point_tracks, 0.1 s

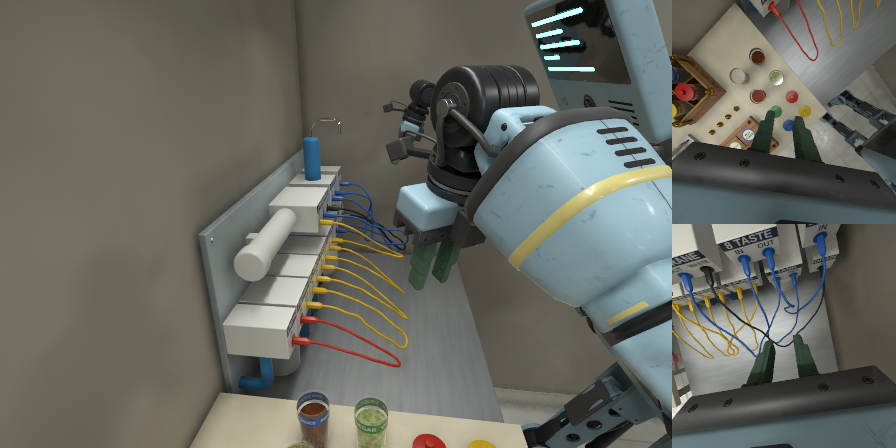R 187 -203 1177, -34 85 41, 15 -38 91, 26. L 115 62 462, -9 81 57, 90 -18 40, 26. Base. Camera 693, -3 -92 -38
0: (410.5, 121.5, 1.127)
1: (394.5, 159.9, 1.155)
2: (394.6, 156.6, 1.198)
10: (455.1, 188.6, 0.393)
11: (443.2, 268.8, 0.471)
12: (413.3, 277.6, 0.453)
base: (0.000, 0.000, 0.000)

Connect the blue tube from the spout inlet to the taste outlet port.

done
